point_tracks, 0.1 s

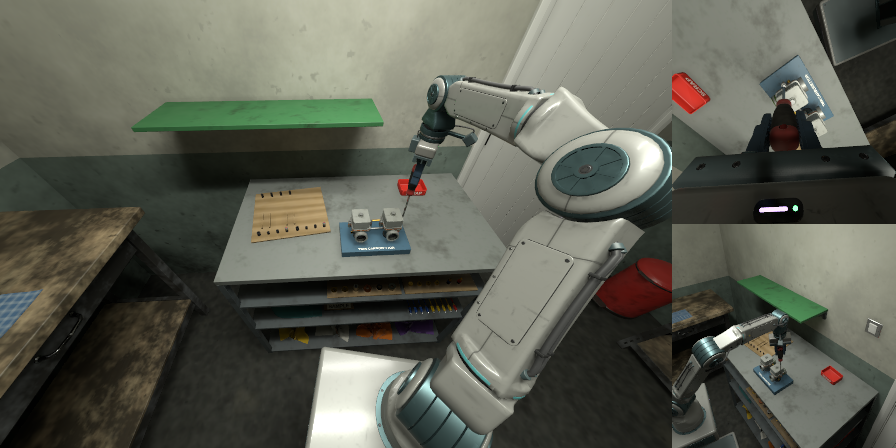R 239 -140 665, -5 68 74, -45 64 -62, 31. Camera 672, 0 -69 -72
0: (430.2, 137.2, 0.576)
1: (417.4, 171.6, 0.681)
2: (413.5, 180.5, 0.649)

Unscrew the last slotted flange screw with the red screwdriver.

0: (430.1, 138.0, 0.578)
1: (416.3, 172.9, 0.680)
2: (414.7, 180.6, 0.652)
